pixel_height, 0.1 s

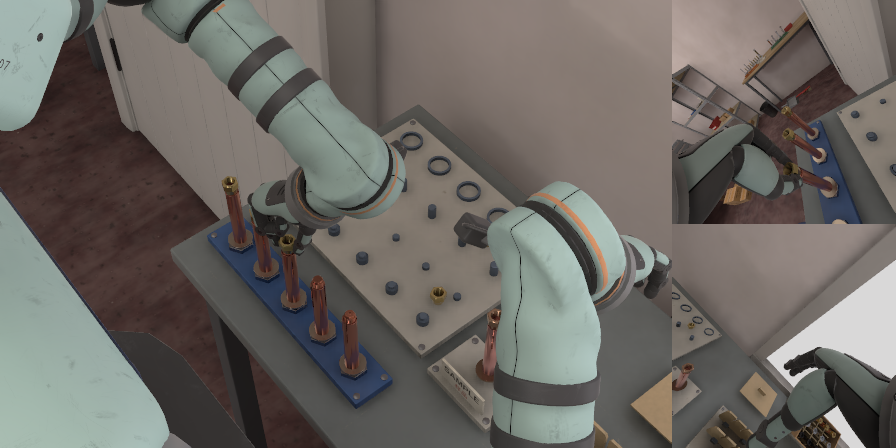R 190 730 487, 0 100 0, 80 0 60, 81, tips 13 -10 103, 18 89 104, 3 90 105. L -92 882 689, 0 100 0, 88 0 -48, 5, tips 13 -26 105, 13 -50 106, 5 -37 54. Base. Camera 998, -3 78 63, 100 4 0

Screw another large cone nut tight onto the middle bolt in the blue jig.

R601311269500500500500t500500500 L285241117500543500495t500488497i502512496m500499499
